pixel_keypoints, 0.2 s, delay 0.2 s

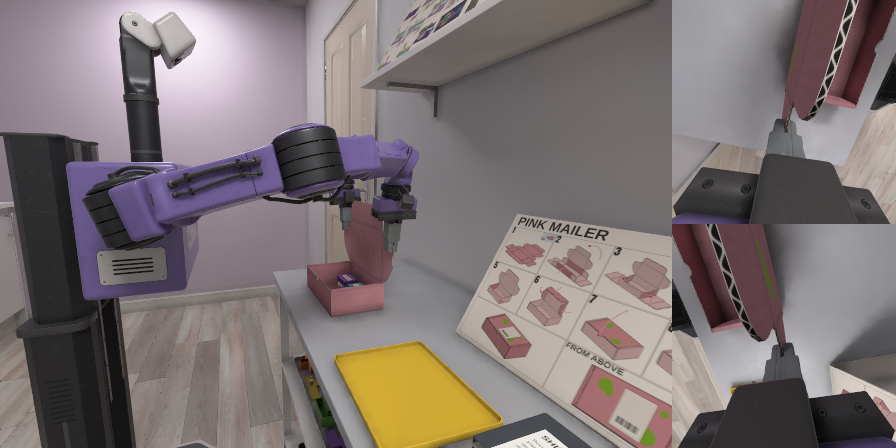R 134 54 790, -4 95 29, 96 -5 29, 3. L 35 8 1065, 6 100 3, -93 6 -36, 2. Base. Camera 362, 0 -99 -16

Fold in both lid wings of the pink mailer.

R547461492540533500552532491 L500449488501504487509502498 B500500500
